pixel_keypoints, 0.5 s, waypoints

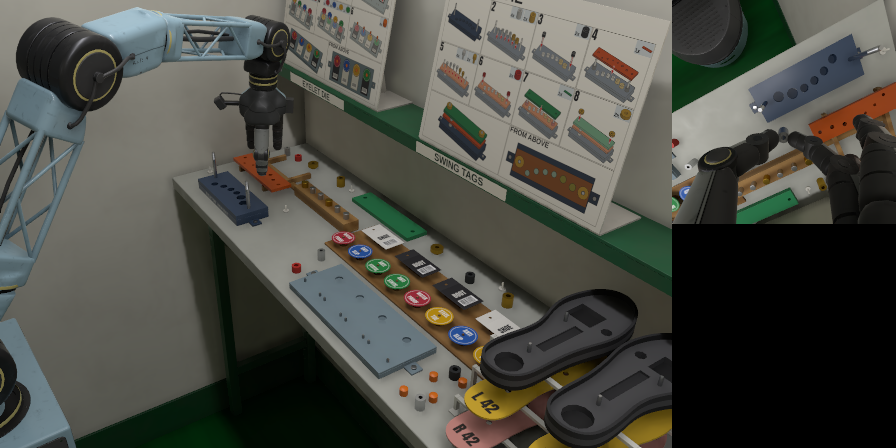R -164 -140 1539, -6 84 53, -4 -53 84, 11, tips 0 -19 175, 30 98 175, 0 15 178, -30 98 175. Base. Camera 783, -1 -86 -51

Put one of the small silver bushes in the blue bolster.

R400354539399428541399421535t500504498i500500500m500493497r500500500
